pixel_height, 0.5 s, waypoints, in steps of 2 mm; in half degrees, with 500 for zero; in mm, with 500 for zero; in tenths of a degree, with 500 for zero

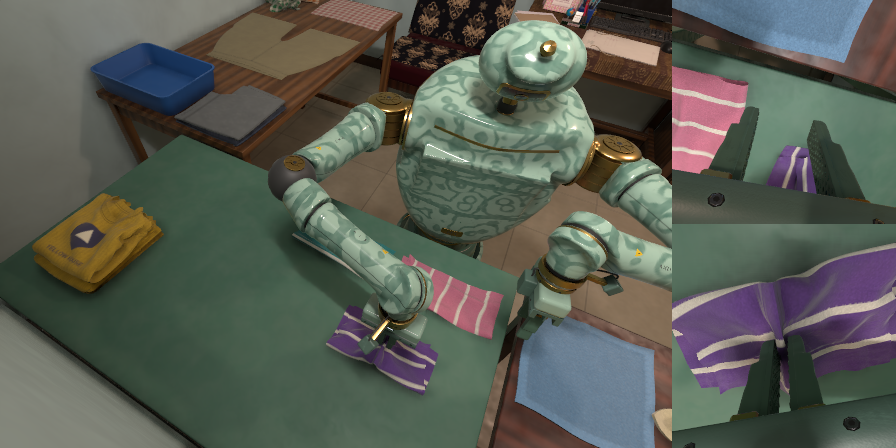R 129 726 297, 0 100 0, -88 0 48, 9. L 377 630 296, -5 98 -17, -40 -18 -90, 41. Base. Camera 1541, 3 77 64, 100 -3 0

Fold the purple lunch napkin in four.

R385340406499500500496 L524321456500499501500 B500500500
